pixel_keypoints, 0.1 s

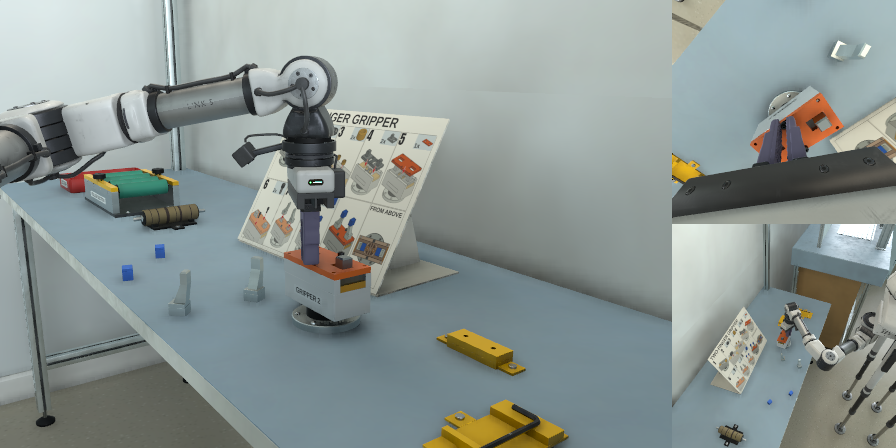R -35 39 849, 0 97 24, -18 -24 96, 9. Base. Camera 1141, 0 -97 -24

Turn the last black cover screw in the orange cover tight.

R473410500475549491472536508 B500500500
